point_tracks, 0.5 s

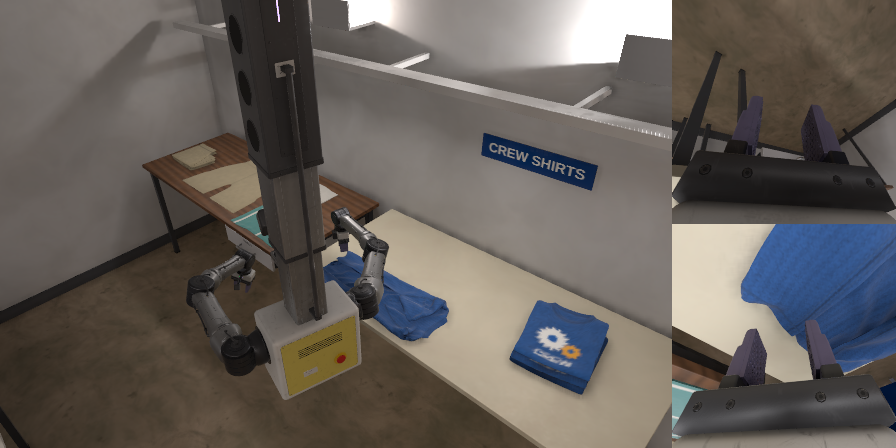R 36 111 2432, 8 85 51, 15 50 -85, 44. L -429 287 2259, -16 77 61, -94 -31 15, 44. Base. Camera 1529, -7 -83 -55
0: (340.4, 224.7, 2.370)
1: (341.3, 241.9, 2.459)
2: (343.4, 248.8, 2.404)
10: (242.9, 266.5, 2.186)
11: (235.3, 283.0, 2.264)
12: (247.9, 287.6, 2.254)
base: (0.000, 0.000, 0.000)

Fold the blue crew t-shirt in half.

0: (342.4, 226.4, 2.386)
1: (341.4, 244.0, 2.472)
2: (347.8, 249.5, 2.425)
10: (242.9, 266.5, 2.186)
11: (235.3, 283.0, 2.264)
12: (248.0, 287.6, 2.254)
